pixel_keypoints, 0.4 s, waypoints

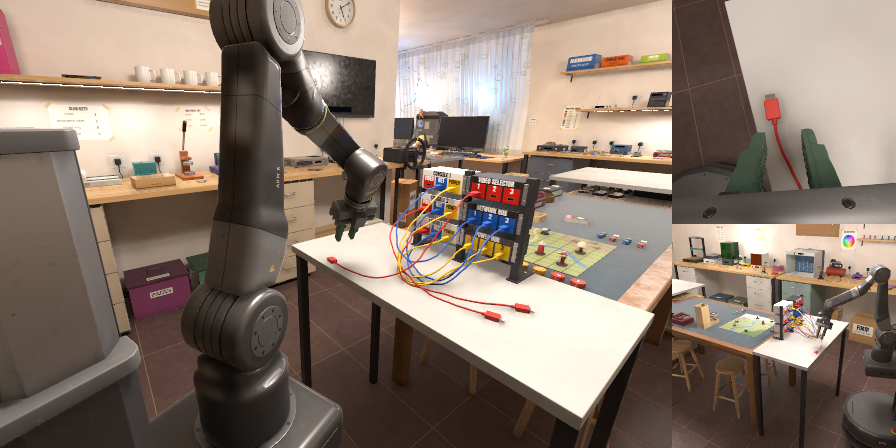R 25 31 891, -21 69 69, 90 -14 40, 31. Base. Camera 399, 0 -95 -30

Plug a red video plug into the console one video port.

R514479519494527512509522517 B500500500
